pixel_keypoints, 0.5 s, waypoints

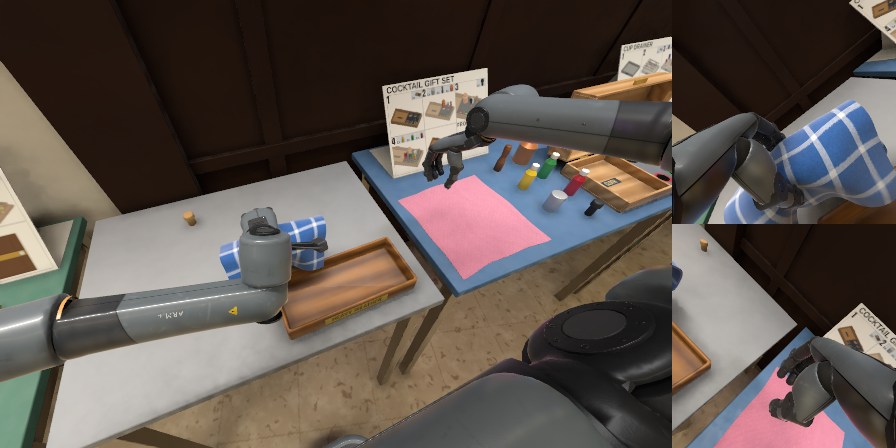R 259 -112 714, 5 77 64, -56 -51 65, 31, tips 17 23 124, 26 70 124, 6 70 124, -15 70 121. L -145 35 632, -11 44 89, 36 86 -37, 54, tips 16 -7 124, 26 -78 125, 6 -78 125, -15 -78 121. Base. Camera 647, 0 -67 -74

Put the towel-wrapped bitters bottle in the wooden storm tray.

R612362500612439496594424503t500499500i500501500m500500500r500500500 L493515485488552511479515484t503462493i498520496m500514496r500504499 B500500500
